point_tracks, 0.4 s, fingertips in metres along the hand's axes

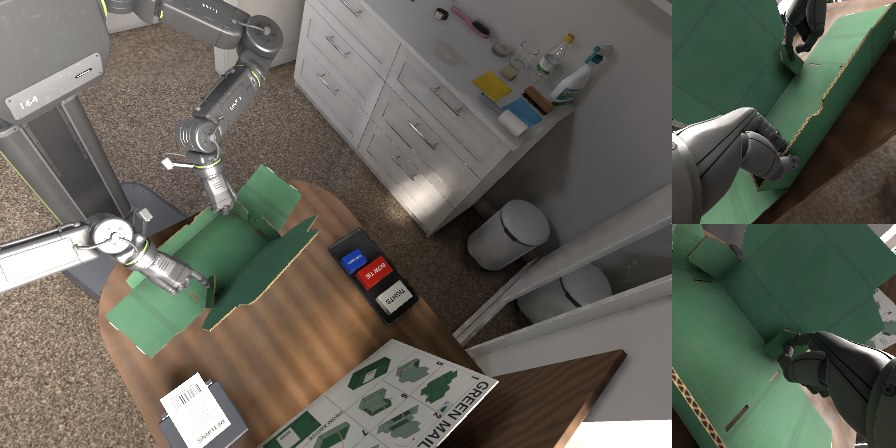R -336 127 830, -12 51 85, 94 33 -7, 0, tips 28 65 79, 25 92 102, 5 34 53, -8 32 50, -19 31 46. L -295 -34 924, -28 39 88, -56 -81 19, 0, tips 16 -27 104, 17 -37 104, 4 -35 100, -10 -38 103, -24 -40 92. Base. Camera 888, 22 -47 -86
0: (168.0, 257.4, 0.728)
1: (177.9, 279.3, 0.831)
2: (186.3, 282.4, 0.829)
3 thumb: (0.028, 0.065, 0.079)
4 index: (0.025, 0.092, 0.102)
5 middle: (0.005, 0.034, 0.053)
6 ring: (-0.008, 0.032, 0.050)
7 little: (-0.019, 0.031, 0.046)
10: (214.5, 185.7, 0.819)
11: (212.6, 205.9, 0.926)
12: (216.7, 212.4, 0.922)
13 thumb: (0.016, -0.027, 0.104)
14 index: (0.017, -0.037, 0.104)
15 middle: (0.004, -0.035, 0.100)
16 ring: (-0.010, -0.038, 0.103)
17 little: (-0.024, -0.040, 0.092)
base: (0.000, 0.000, 0.000)

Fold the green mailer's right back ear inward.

0: (192.2, 255.1, 0.762)
1: (198.7, 276.4, 0.865)
2: (205.6, 280.9, 0.861)
3 thumb: (0.028, 0.066, 0.080)
4 index: (0.025, 0.093, 0.101)
10: (214.8, 187.7, 0.826)
11: (212.8, 207.3, 0.933)
12: (216.8, 213.9, 0.929)
13 thumb: (0.017, -0.058, 0.088)
14 index: (0.015, -0.023, 0.096)
15 middle: (0.004, -0.035, 0.101)
17 little: (-0.023, -0.040, 0.092)
base: (0.000, 0.000, 0.001)
